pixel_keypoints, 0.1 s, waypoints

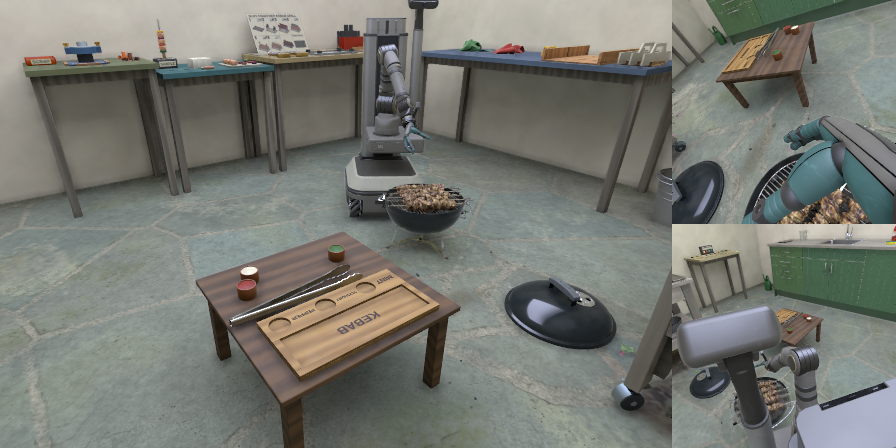R 367 -348 1817, 67 69 -27, -74 61 -29, 81, tips 13 -10 103, 18 89 104, 3 90 105. Base. Camera 1019, -1 -90 -44

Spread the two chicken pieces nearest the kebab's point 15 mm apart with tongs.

R563354499590370500575389500 B519424556
